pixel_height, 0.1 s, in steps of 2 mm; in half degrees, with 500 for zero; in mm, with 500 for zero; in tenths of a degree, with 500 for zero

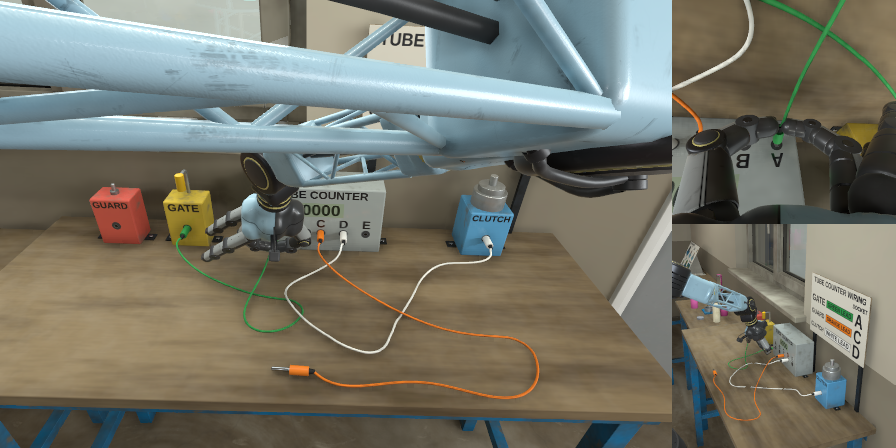R -118 497 672, -13 90 41, -99 -9 -12, 2, tips 0 -19 158, 30 124 158, 0 7 160, -30 123 158. Base. Camera 1342, 2 54 84, 100 -4 0

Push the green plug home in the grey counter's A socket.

R270244423500500500498t500521487i500493506m500472478r500493506 B500500500
